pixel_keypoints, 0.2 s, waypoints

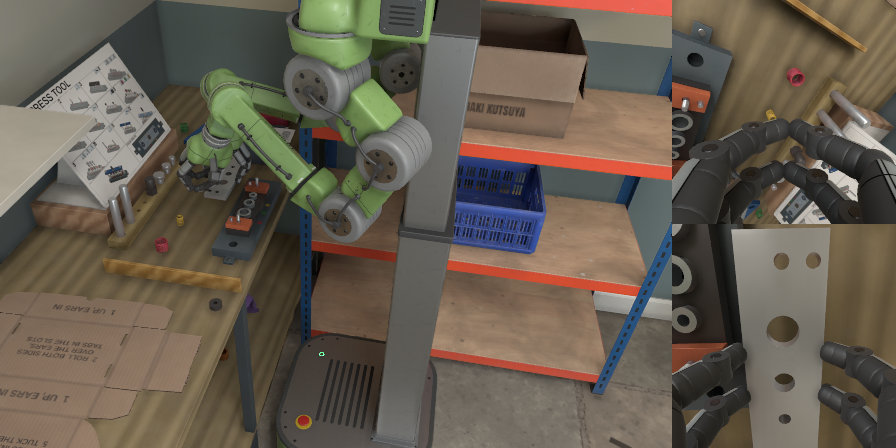R -290 -134 1626, -4 78 62, -98 -15 13, 52, tips 19 -34 146, 18 34 146, -18 34 146, -18 -34 146. L -312 -96 1351, -44 53 73, -89 -12 -44, 0, tips 18 10 146, 18 -3 146, -18 -6 146, -18 7 146. Base. Camera 985, 3 -79 -62

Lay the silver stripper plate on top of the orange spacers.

R390363474404426476384422475t500522493i500469490m500468489r500531490 L375384500t500498500i500504499m500504498r500497499 B500500500
